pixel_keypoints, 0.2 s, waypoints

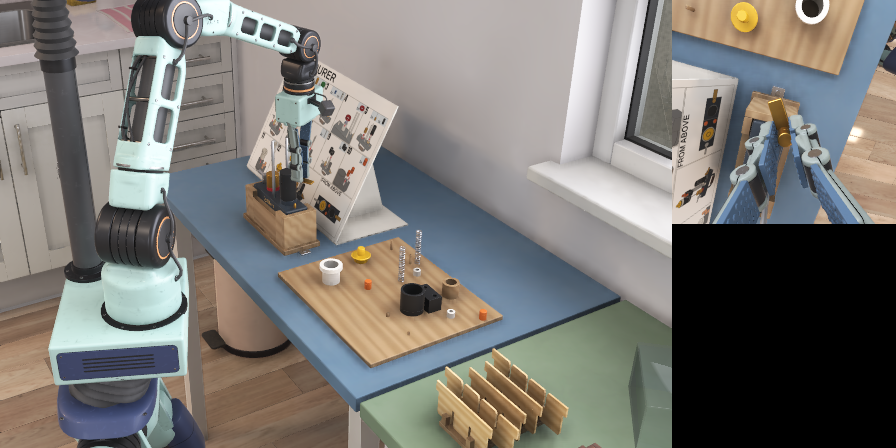R -77 -115 1889, -1 87 49, -49 42 -76, 13. Base. Camera 1001, 1 -88 -48

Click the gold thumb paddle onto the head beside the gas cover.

R461333505467408502458414506
